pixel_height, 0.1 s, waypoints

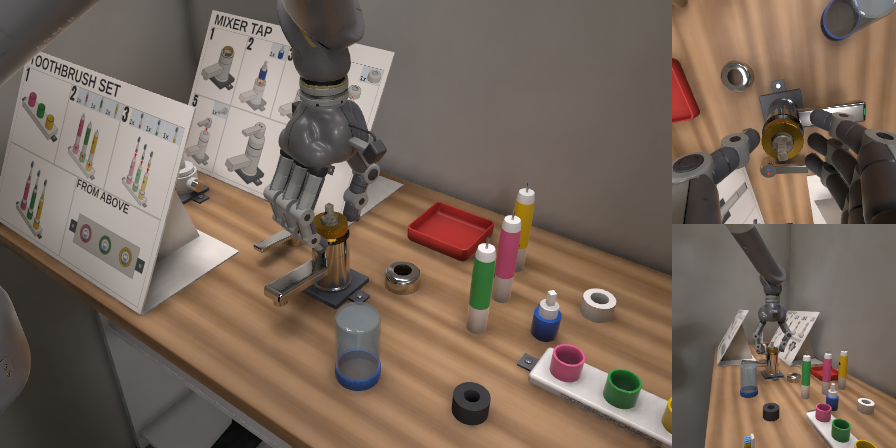R -22 495 746, 0 100 0, -79 0 -62, 56, tips 0 -41 176, 30 38 178, 0 39 178, -30 38 178. Base. Camera 616, -1 56 83, 100 2 0

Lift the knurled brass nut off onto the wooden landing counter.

R328216123500594500501t500500500i500501500m500500500r500500500
